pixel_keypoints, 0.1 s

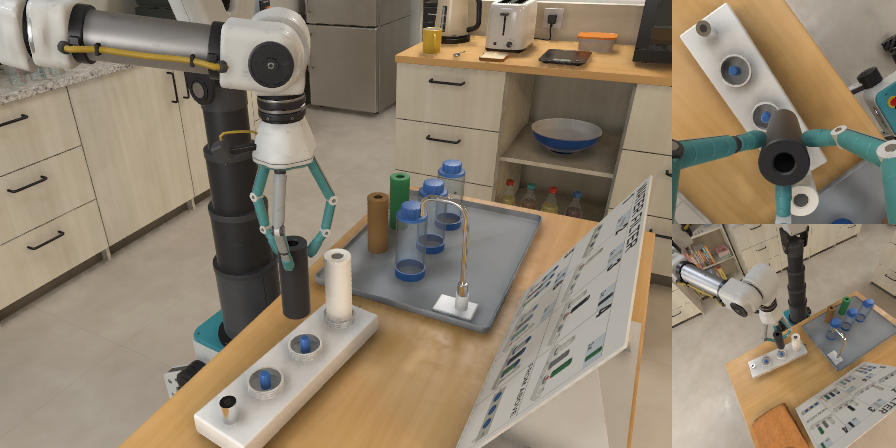R -62 42 793, 2 87 49, 14 -49 86, 38, tips 0 -25 199, 22 13 199, -22 12 199. Base. Camera 609, -3 -88 -48

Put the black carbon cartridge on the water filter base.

R456455480459582488465557473t500509498i488493496m512493497 B500500500
